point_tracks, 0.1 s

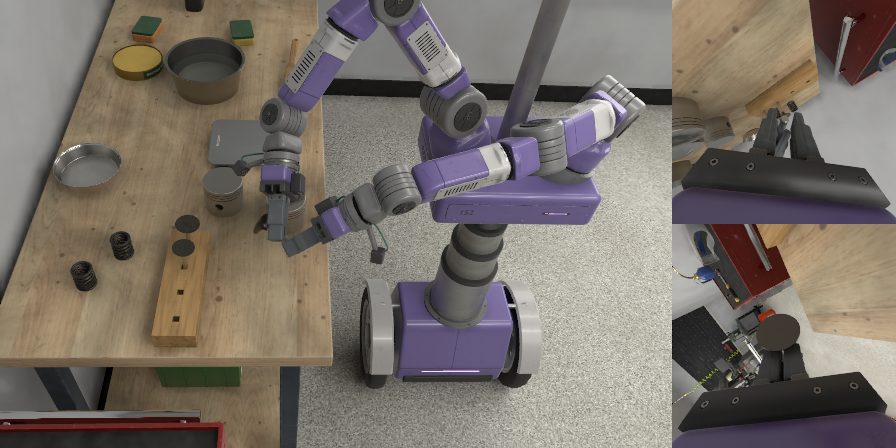R -110 20 1177, -4 99 -14, 20 14 97, 8. L -76 41 1166, -81 45 38, -36 14 -92, 22. Camera 1064, 7 -67 -74
0: (279.6, 170.7, 1.193)
1: (274.0, 232.7, 1.163)
2: (278.4, 234.6, 1.190)
10: (346.8, 216.2, 1.120)
11: (288.9, 247.4, 1.146)
12: (298.4, 243.5, 1.185)

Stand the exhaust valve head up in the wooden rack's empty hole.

0: (279.6, 170.6, 1.193)
1: (274.6, 232.9, 1.167)
2: (277.7, 234.2, 1.186)
10: (355.1, 211.5, 1.113)
11: (292.2, 244.8, 1.121)
12: (310.0, 237.7, 1.195)
